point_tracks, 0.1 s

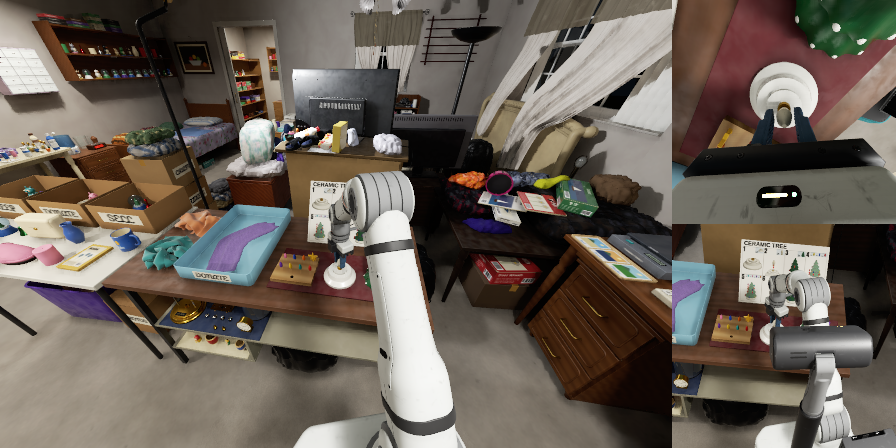R 15 150 880, 0 83 56, 52 48 -71, 28. Camera 715, 0 -82 -57
0: (339.2, 237.0, 0.813)
1: (335.7, 257.5, 0.897)
2: (342.2, 264.9, 0.863)

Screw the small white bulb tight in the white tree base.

0: (339.1, 237.0, 0.811)
1: (333.6, 258.9, 0.890)
2: (344.3, 263.3, 0.869)
